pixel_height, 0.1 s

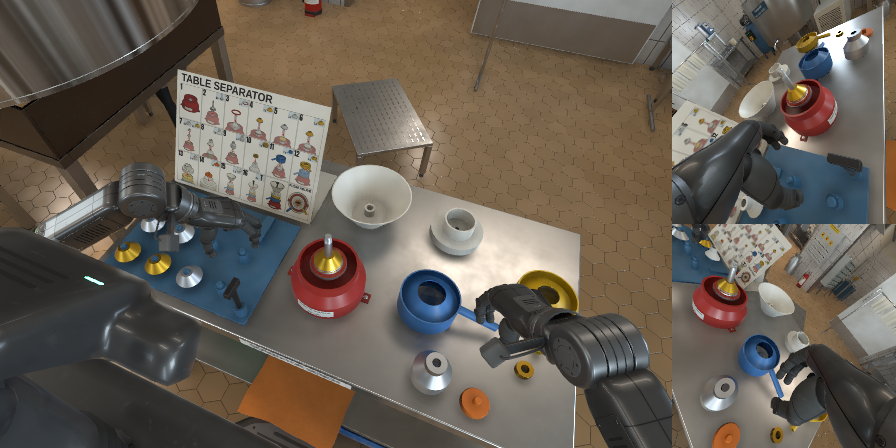R 260 616 255, 0 100 1, -13 -1 99, 26, tips 15 26 124, 24 67 125, 7 67 125, -10 41 66, -21 40 59. L -205 667 452, 1 100 -1, -92 0 -38, 69, tips 15 -5 125, 24 -89 126, 6 -89 125, -10 -40 66, -21 -39 60. Base. Camera 810, 1 79 61, 100 -1 0

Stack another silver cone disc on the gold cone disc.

R490328195500500500501t500500500i501501500m500500500r500500499l500500499 L212253113500500500501t500500500i500500500m500500500r500500499l500500500 B500500500
